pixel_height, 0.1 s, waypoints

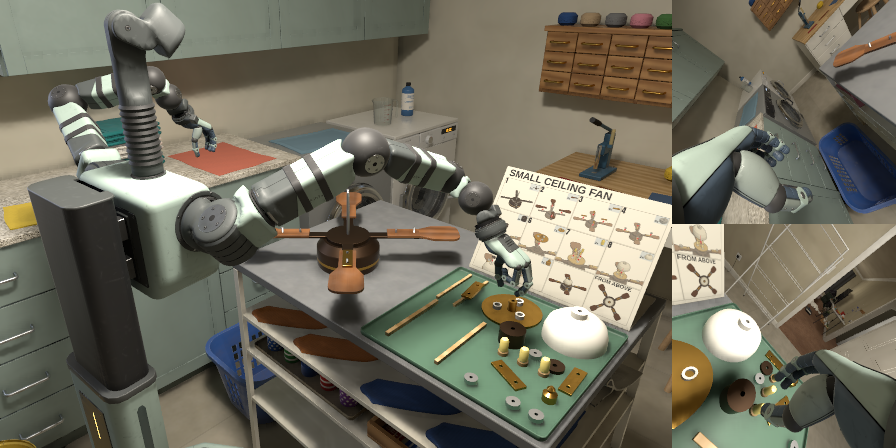R 362 570 913, 1 100 0, 68 0 -74, 29, tips 13 19 104, 20 61 105, 5 61 106, -8 34 56. L -399 428 1467, 0 100 1, -50 0 -86, 48, tips 13 -9 104, 17 -70 106, 4 -70 105, -10 -71 103. Base. Camera 712, -1 42 91, 100 1 0

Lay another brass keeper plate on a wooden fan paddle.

R508283145499500500500t500500500i500500499m500500500r500500500 L204150281499499499501t500501500i501500499m500499501r500500500 B531540574
